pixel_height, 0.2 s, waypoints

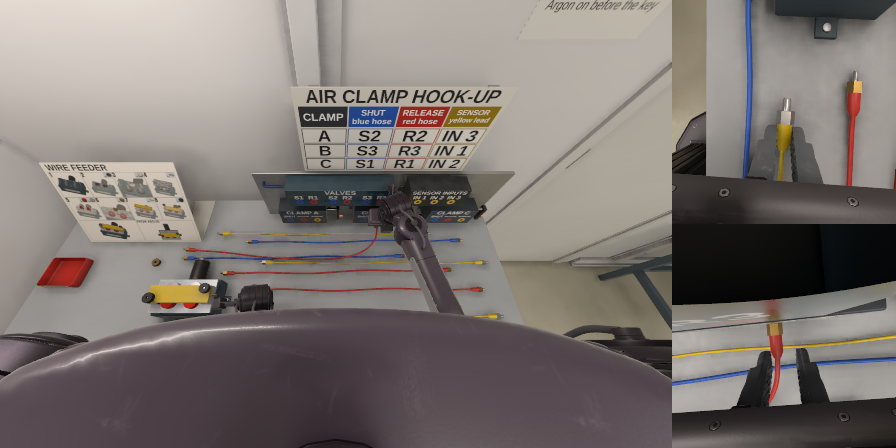R 158 692 393, 0 96 29, 100 0 -2, 22. L -246 737 109, -29 96 2, 5 0 100, 12. Base. Head 0 60. Camera 778, 0 87 50, 100 0 0

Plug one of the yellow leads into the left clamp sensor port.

R382224103500508500500 L257305065500512500488 B500500500 E499499
